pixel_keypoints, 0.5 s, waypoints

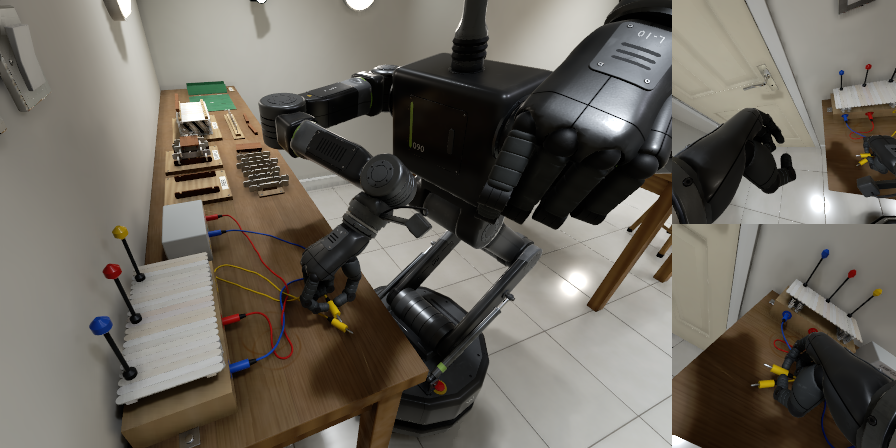R -10 137 525, -1 91 42, -90 17 -39, 1, tips 18 35 106, 19 57 108, 7 44 64, -10 43 58, -22 41 52. L 127 -11 262, -19 71 68, 65 -42 63, 8, tips 17 -30 107, 18 -63 108, 6 -43 74, -10 -40 66, -21 -39 60. Base. Camera 450, 2 -82 -57

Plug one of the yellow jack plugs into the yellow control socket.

R468475608463565600454562615t501506497i501492496m500501498r500500499l500501498 L769239501664466506649491495t499501500i500500500m500500500r500500499l500500500 B500501501
